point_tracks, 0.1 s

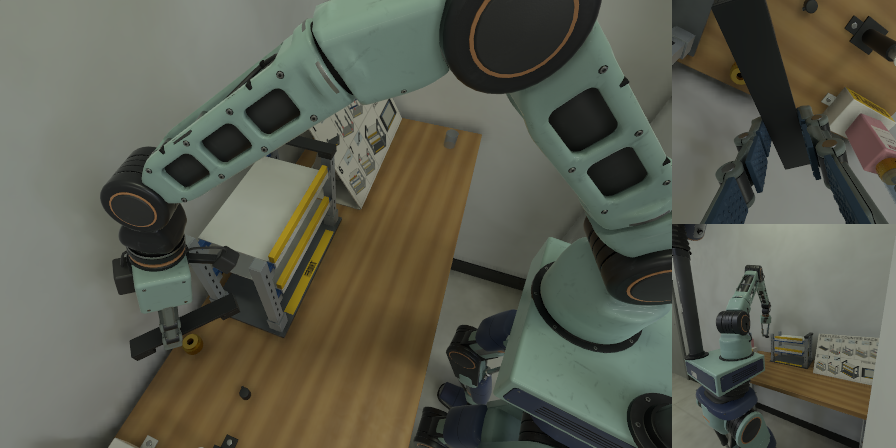R -256 159 574, -22 70 68, 42 70 -58, 29. Base. Camera 1564, -3 -62 -79
0: (161.8, 279.9, 0.492)
1: (166.7, 312.6, 0.588)
2: (171.7, 339.8, 0.560)
base: (0.000, 0.000, 0.000)

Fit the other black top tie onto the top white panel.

0: (165.5, 256.5, 0.477)
1: (172.8, 295.2, 0.571)
2: (171.7, 307.0, 0.559)
